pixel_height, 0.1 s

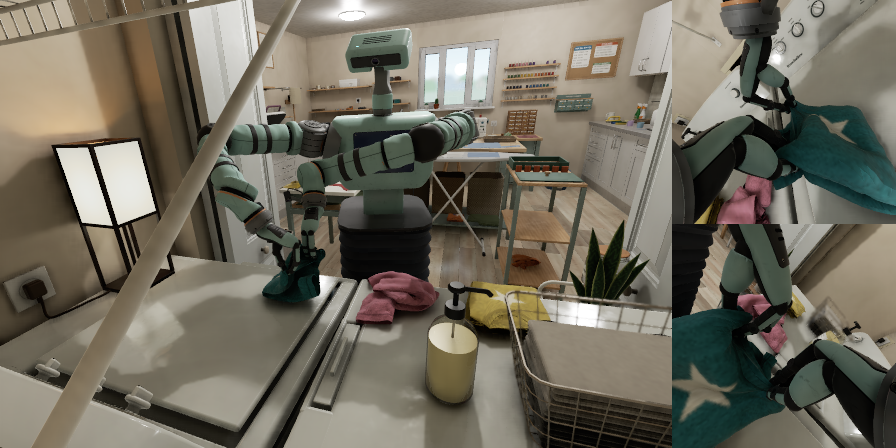R -126 353 663, 0 100 0, 96 -1 -29, 0, tips 13 26 104, 18 38 104, 4 39 105. L -83 354 746, 0 100 0, 3 0 100, 2, tips 13 -32 105, 20 -45 106, 4 -47 106. Base. Camera 470, -2 35 94, 100 6 0

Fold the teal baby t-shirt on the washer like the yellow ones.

R288260136500504500500t503525490i497485493m500492495 L311245135501505500498t503474488i496516492m500509496 B500500500
